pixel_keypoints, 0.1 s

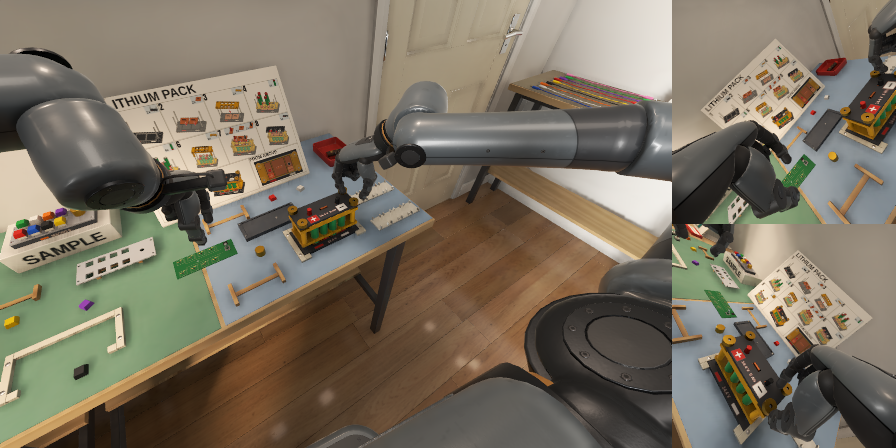R 38 -76 596, 0 68 73, -81 -43 39, 17, tips 17 23 123, 26 69 125, 6 44 75, -13 40 66. L -223 4 448, -1 69 72, 28 69 -66, 18, tips 16 -22 123, 26 -70 125, 6 -43 75, -13 -40 66. Base. Camera 503, 0 -69 -73

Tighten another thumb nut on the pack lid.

R520383521524460517510450516t500500500i500500500m500500499r500500500 L334410500364516496366489504t500500500i499500499m500500499r500499500 B500500500
